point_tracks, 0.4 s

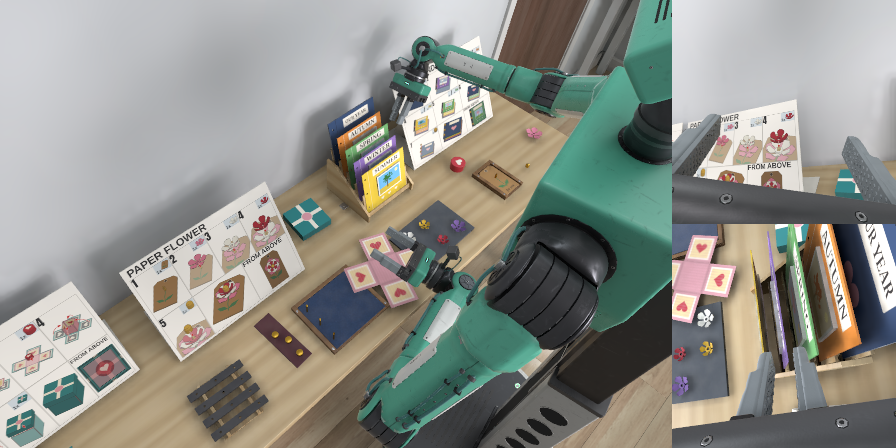R 183 -317 1500, -36 86 38, -67 -51 53, 18. L 116 45 1202, -84 -54 11, 38 -42 83, 110. Base. Camera 2068, 1 -59 -81
0: (412.5, 79.0, 1.455)
1: (400.7, 120.1, 1.490)
2: (391.3, 115.0, 1.510)
10: (425.8, 269.3, 1.189)
11: (390.9, 230.2, 1.255)
12: (374.7, 254.7, 1.148)
base: (0.000, 0.000, 0.000)

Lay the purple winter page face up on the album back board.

0: (412.4, 79.1, 1.455)
1: (400.6, 120.2, 1.490)
2: (391.3, 115.1, 1.511)
10: (435.9, 276.2, 1.196)
11: (402.5, 238.8, 1.275)
12: (381.9, 263.8, 1.175)
